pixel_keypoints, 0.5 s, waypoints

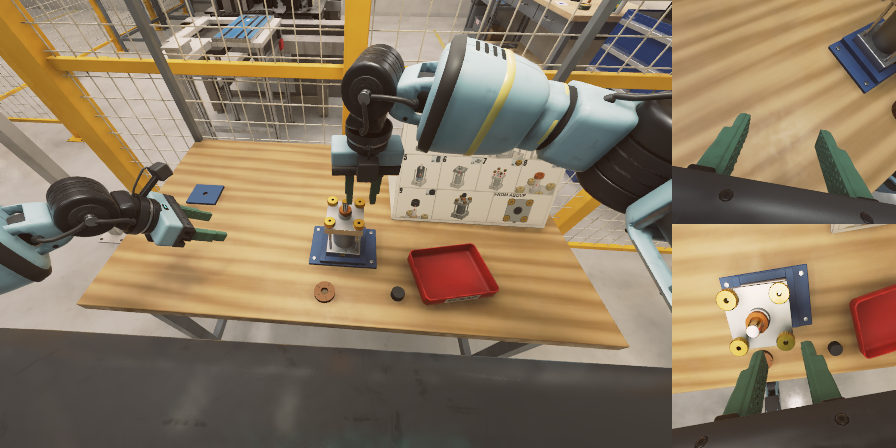R 49 -53 484, 0 62 79, 100 -1 0, 34. L -272 4 549, 48 14 87, 66 58 -47, 64. Base. Camera 558, 0 -62 -78

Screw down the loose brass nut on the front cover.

R526433607515509560528484613 L316487501
